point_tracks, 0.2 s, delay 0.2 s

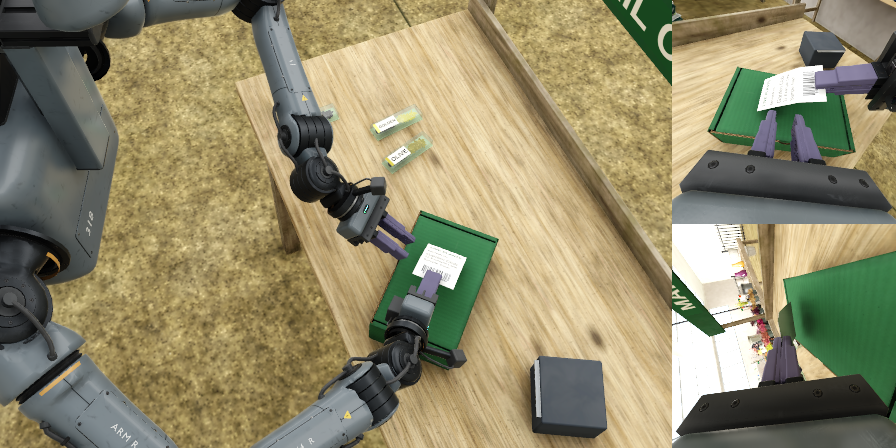R 168 99 1242, 38 -59 71, -12 73 68, 0. L 122 40 1293, 76 56 32, -41 80 -43, 24. Base. Camera 1289, -2 -48 -88
0: (409.7, 327.0, 1.157)
1: (432.1, 275.4, 1.236)
2: (429.7, 283.1, 1.249)
10: (352.1, 207.1, 1.255)
11: (397.1, 254.6, 1.284)
12: (406.1, 235.0, 1.303)
base: (0.000, 0.000, 0.000)

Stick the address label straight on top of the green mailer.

0: (408.7, 328.4, 1.162)
1: (431.3, 277.1, 1.240)
2: (428.9, 284.8, 1.254)
10: (351.8, 207.3, 1.255)
11: (396.8, 254.8, 1.284)
12: (405.8, 235.3, 1.303)
